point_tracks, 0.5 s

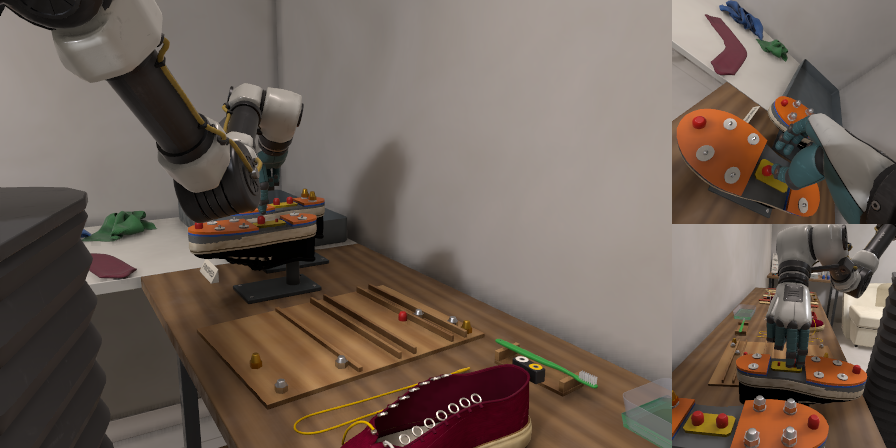R -159 -38 1150, 1 97 24, -46 -21 86, 21, tips 15 29 125, 24 64 126, 6 64 125, -10 40 66, -21 39 59. Base. Camera 418, -1 -97 -24
0: (255.5, 146.3, 1.121)
1: (261.4, 206.5, 1.132)
2: (254.7, 203.0, 1.167)
3: (0.015, 0.029, 0.125)
4: (0.024, 0.064, 0.126)
5: (0.006, 0.064, 0.125)
6: (-0.010, 0.040, 0.066)
7: (-0.021, 0.039, 0.059)
base: (0.000, 0.000, 0.000)

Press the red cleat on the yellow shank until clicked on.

0: (255.5, 156.9, 1.123)
1: (261.4, 216.8, 1.135)
2: (254.8, 213.1, 1.169)
3: (0.015, 0.029, 0.124)
4: (0.024, 0.065, 0.126)
6: (-0.010, 0.041, 0.065)
